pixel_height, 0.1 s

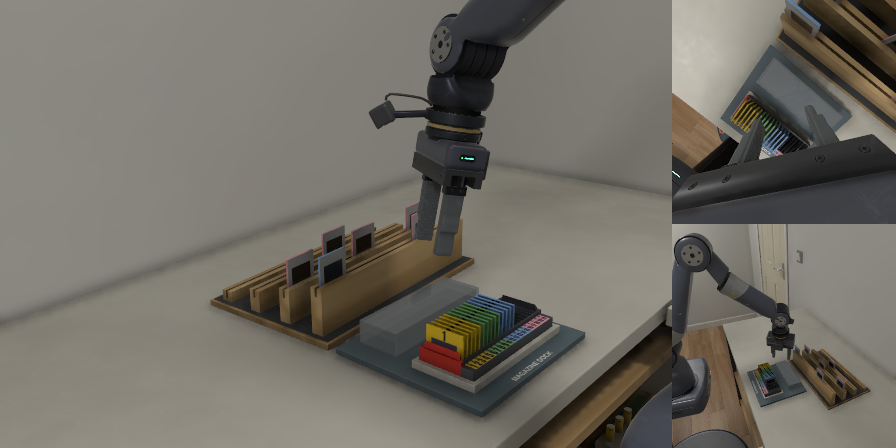R 108 320 855, -17 98 -10, -22 6 97, 56. Base. Camera 458, -1 33 94, 100 3 0

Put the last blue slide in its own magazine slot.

R415231144500519496500 B500500500
